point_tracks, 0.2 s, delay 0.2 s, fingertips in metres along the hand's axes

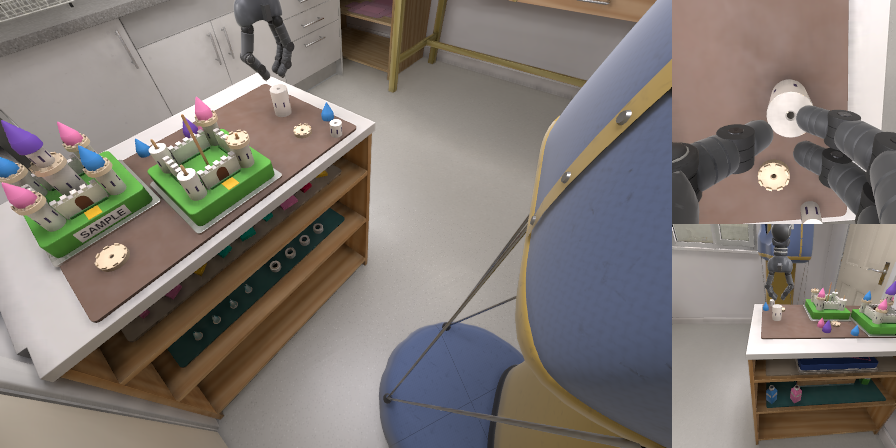R -169 -407 794, 7 61 79, 78 -52 34, 16, tips 0 -20 176, 15 19 178, -15 19 178. Camera 1305, -6 -61 -79
0: (258.4, 15.8, 0.699)
1: (264.7, 70.8, 0.787)
2: (276.4, 66.0, 0.800)
3 thumb: (0.000, -0.020, 0.176)
4 index: (0.015, 0.019, 0.178)
5 middle: (-0.015, 0.019, 0.178)

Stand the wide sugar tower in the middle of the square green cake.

0: (262.7, 28.3, 0.723)
1: (268.2, 80.3, 0.812)
2: (279.6, 75.6, 0.824)
4 index: (0.015, 0.018, 0.178)
5 middle: (-0.015, 0.018, 0.178)
